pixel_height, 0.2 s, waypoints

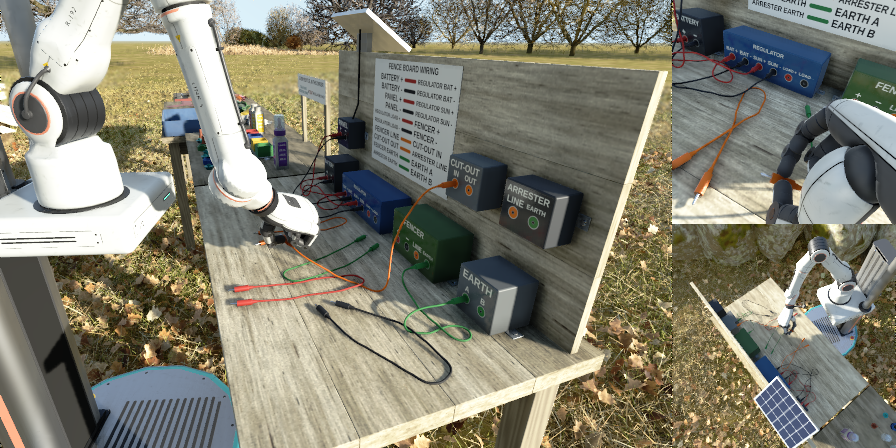R -120 451 874, -20 91 37, 87 -1 50, 0, tips 25 55 154, 29 80 156, 9 64 88, -15 61 79, -32 60 72. Base. Camera 495, 0 42 91, 100 0 0

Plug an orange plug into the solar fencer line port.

R305241059500550498500t503524486i502477485m500500500r500500499l501500500 B500499500
